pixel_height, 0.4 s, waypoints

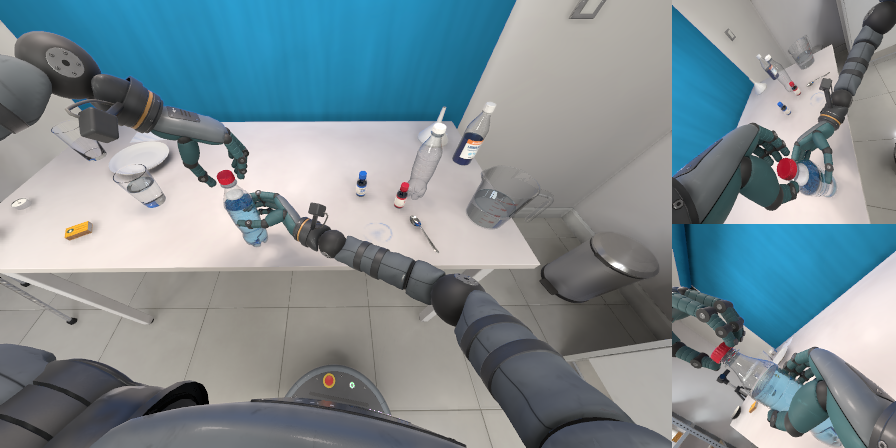R -213 402 339, -99 0 -13, -13 -3 99, 48, tips 15 15 124, 21 79 125, 4 79 125, -12 79 121, -27 76 109. L -215 292 337, -1 100 0, -86 0 -51, 38, tips 14 -20 124, 21 -73 126, 4 -73 125, -12 -73 122, -28 -75 109. Camera 529, 0 80 60, 100 0 0

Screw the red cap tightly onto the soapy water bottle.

R244211125500500499486t497527494i499487498m500492498r500496499l500500500 L226175237500419499501t500501500i500500500m500500500r500500500l500500500
